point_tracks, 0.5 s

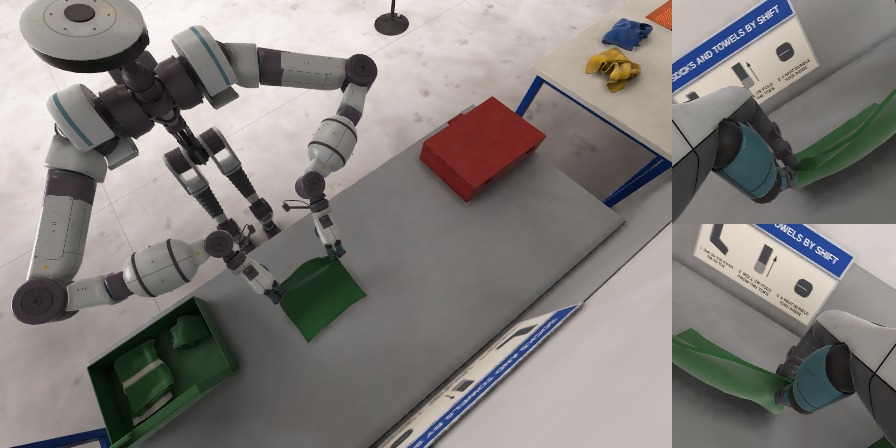R -189 226 1055, 34 57 75, 60 48 -64, 0, tips 19 48 154, 31 63 155, 5 63 154. L -9 105 1103, 19 69 70, -45 -57 69, 0, tips 22 -40 152, 30 -61 154, 5 -56 153. Base. Camera 1988, -7 -42 -90
0: (258.9, 275.1, 0.966)
1: (276.3, 289.6, 1.062)
2: (279.3, 293.3, 1.049)
3: (0.019, 0.048, 0.154)
4: (0.031, 0.063, 0.155)
5: (0.005, 0.063, 0.154)
10: (325.0, 229.8, 1.020)
11: (331.1, 251.5, 1.110)
12: (333.6, 255.2, 1.096)
13: (0.022, -0.040, 0.152)
14: (0.030, -0.061, 0.154)
15: (0.005, -0.056, 0.153)
base: (0.000, 0.000, 0.000)

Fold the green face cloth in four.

0: (255.5, 268.2, 1.001)
1: (272.7, 283.0, 1.096)
2: (275.5, 286.5, 1.083)
3: (0.025, 0.084, 0.139)
4: (0.028, 0.041, 0.145)
5: (0.007, 0.052, 0.149)
10: (319.7, 225.0, 1.054)
11: (326.0, 246.4, 1.145)
12: (328.4, 249.9, 1.131)
13: (0.024, -0.069, 0.142)
14: (0.028, -0.040, 0.144)
15: (0.006, -0.050, 0.149)
